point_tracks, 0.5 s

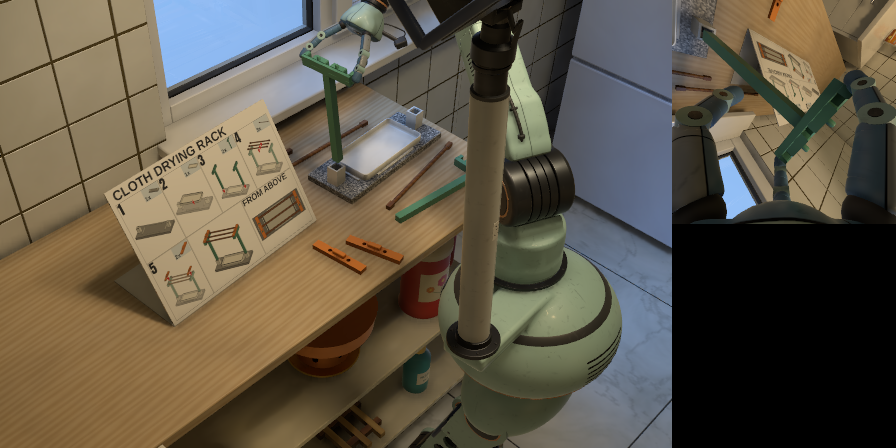R 5 -325 1803, -48 88 5, -46 -20 -87, 130, tips 0 -59 149, 73 35 147, -72 34 147. Base. Camera 1289, 0 -74 -67
0: (364.3, 19.3, 1.796)
1: (352.7, 81.7, 1.868)
2: (320.4, 56.7, 1.738)
3: (0.000, -0.059, 0.149)
4: (0.073, 0.035, 0.147)
5: (-0.072, 0.034, 0.147)
base: (0.000, 0.000, 0.000)

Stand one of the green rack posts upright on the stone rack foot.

0: (364.7, 21.0, 1.801)
1: (351.5, 82.0, 1.867)
2: (322.4, 59.5, 1.749)
4: (0.056, 0.032, 0.151)
5: (-0.056, 0.032, 0.152)
